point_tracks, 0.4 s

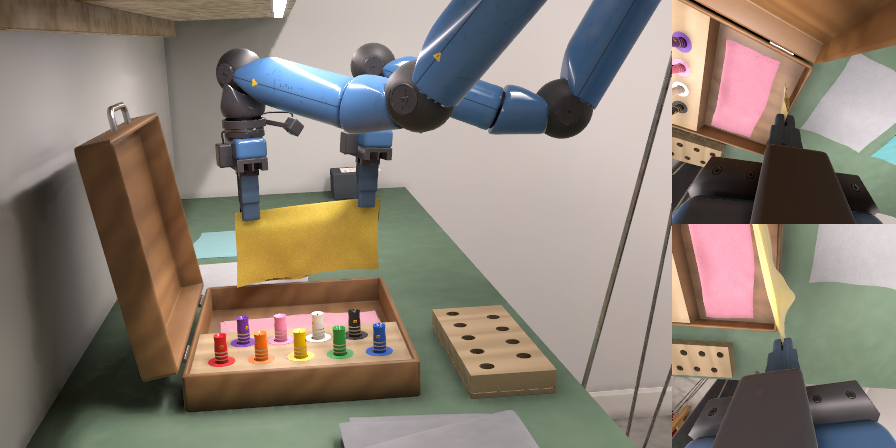R 50 -41 1386, -5 98 19, -32 -20 93, 2. L -140 -19 1326, 4 97 22, -31 -20 93, 2. Base. Camera 449, -4 -97 -22
0: (368.5, 127.8, 1.363)
1: (366.7, 199.8, 1.376)
2: (362.0, 197.5, 1.397)
10: (243.9, 137.5, 1.300)
11: (247.4, 209.9, 1.337)
12: (250.4, 212.4, 1.316)
base: (0.000, 0.000, 0.000)

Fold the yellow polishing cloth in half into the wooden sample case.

0: (362.6, 134.9, 1.311)
1: (357.1, 209.4, 1.325)
2: (355.4, 206.8, 1.346)
10: (227.6, 141.4, 1.290)
11: (233.0, 214.3, 1.326)
12: (232.7, 216.9, 1.307)
